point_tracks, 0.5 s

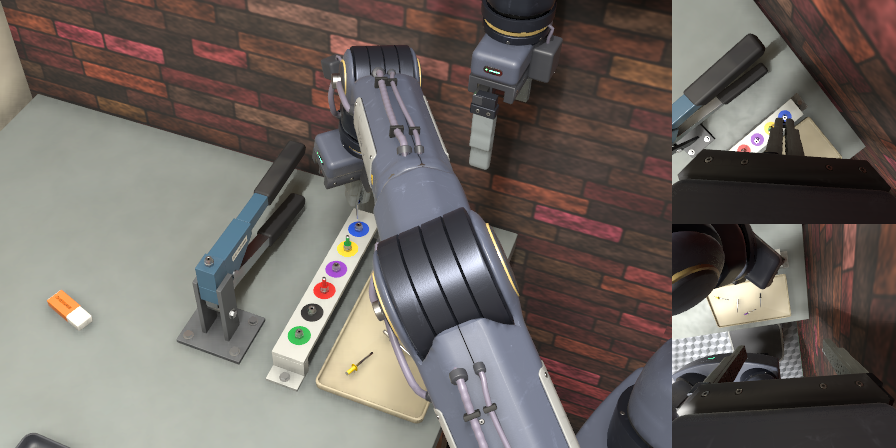R 176 -109 989, 2 68 73, 46 -66 60, 110. L 26 -37 1130, -8 48 87, 93 -29 24, 4. Camera 1688, -2 -68 -74
0: (514.2, 26.6, 0.901)
1: (477.7, 158.3, 0.950)
2: (521.0, 86.0, 1.028)
10: (367.5, 136.5, 1.026)
11: (365.6, 189.5, 1.133)
12: (347.8, 194.9, 1.128)

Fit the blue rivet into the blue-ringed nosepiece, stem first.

0: (514.1, 26.8, 0.901)
1: (477.6, 158.5, 0.950)
2: (520.8, 86.0, 1.027)
10: (369.2, 143.0, 1.039)
11: (365.7, 194.8, 1.146)
12: (350.7, 199.4, 1.142)
